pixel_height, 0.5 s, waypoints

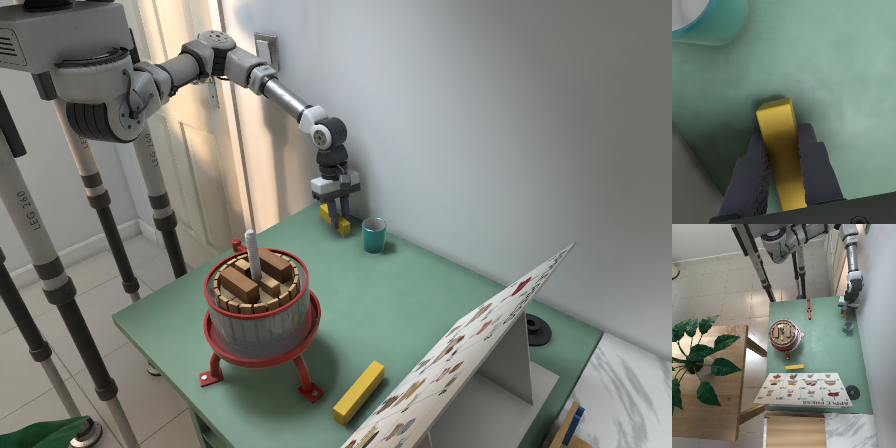R -4 615 940, 9 98 -14, -85 1 -52, 21. Base. Camera 646, -1 55 83, 100 2 0

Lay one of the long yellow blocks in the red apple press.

R308212149500564500489
